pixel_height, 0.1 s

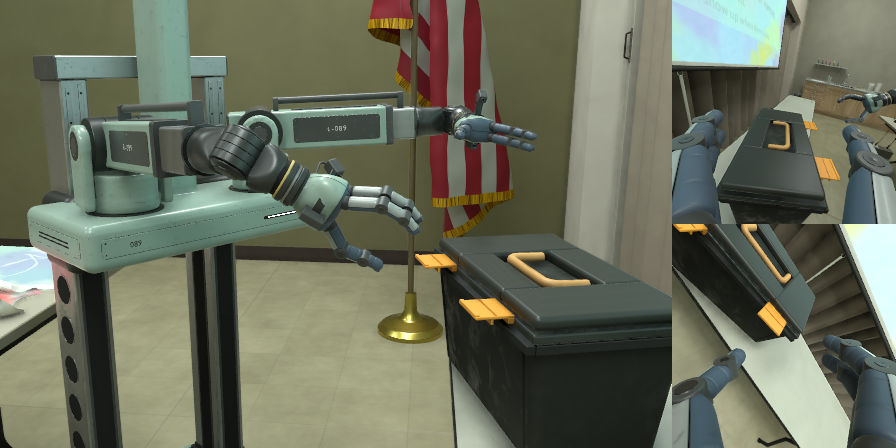R 76 244 923, 85 52 3, 45 -72 -52, 85, tips 0 -52 145, 12 51 147, -12 51 147. L 316 149 1368, 16 7 -99, -98 -11 -16, 126, tips 0 75 145, 12 -74 147, -12 -74 147. Camera 578, 0 23 97, 100 1 0

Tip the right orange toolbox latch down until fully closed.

R438246323469487514501t500500500i500501500m500501500
